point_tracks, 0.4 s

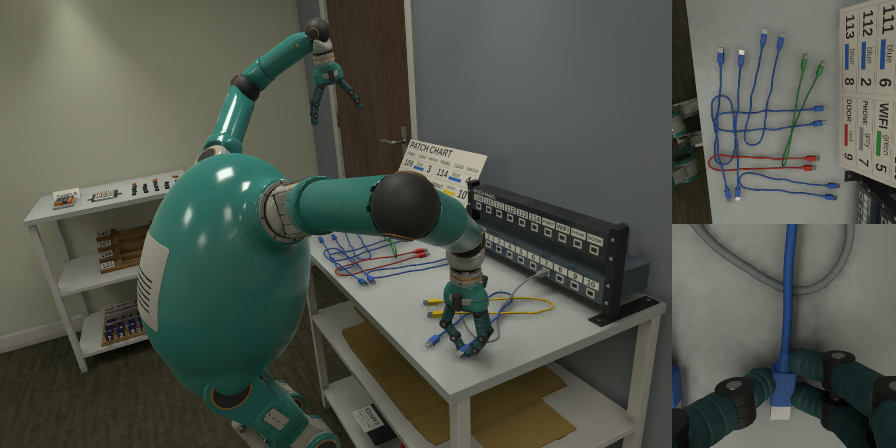R 267 249 958, 10 94 32, 77 13 -63, 6, tips 0 -13 144, 12 10 146, -12 10 147. L 1 -341 1421, 23 85 47, 92 -35 19, 126, tips 0 75 145, 12 -74 147, -12 -74 147. Base. Camera 1413, -11 -93 -35
0: (464.6, 291.8, 0.919)
1: (459.2, 342.3, 0.966)
2: (471.1, 346.0, 0.950)
3: (0.000, -0.013, 0.144)
4: (0.012, 0.010, 0.146)
5: (-0.012, 0.010, 0.147)
10: (326.2, 71.6, 1.365)
11: (357.2, 104.0, 1.436)
12: (313.3, 118.5, 1.407)
13: (0.000, 0.075, 0.145)
14: (0.012, -0.074, 0.147)
15: (-0.012, -0.074, 0.147)
base: (0.000, 0.000, 0.000)

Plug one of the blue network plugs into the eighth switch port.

0: (467.9, 261.5, 0.907)
1: (464.4, 315.6, 0.948)
2: (474.6, 316.1, 0.941)
3: (0.000, 0.018, 0.125)
4: (0.012, -0.012, 0.134)
5: (-0.012, -0.017, 0.133)
10: (326.3, 71.6, 1.365)
11: (357.3, 104.0, 1.435)
12: (313.4, 118.5, 1.407)
